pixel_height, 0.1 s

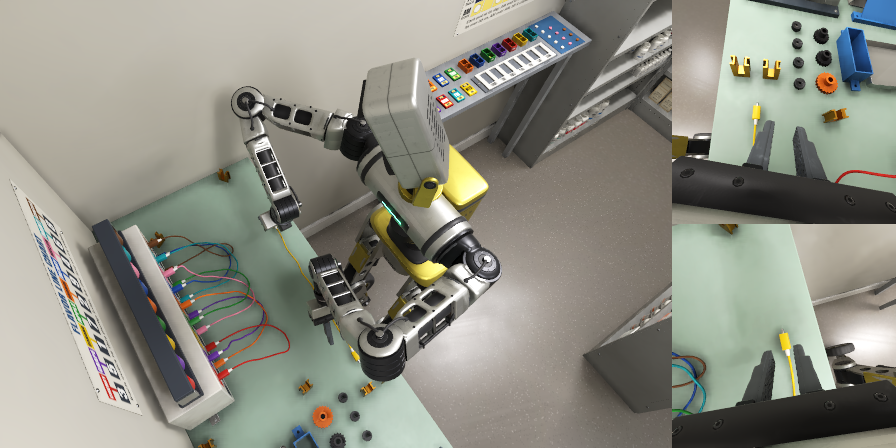R -127 1207 675, -22 91 36, 85 0 52, 25. L 59 1166 307, 19 79 -58, -92 -6 -38, 25. Base. Camera 1277, 4 88 48, 100 -5 0

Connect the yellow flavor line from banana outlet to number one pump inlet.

R274218070 L346340088500483495500
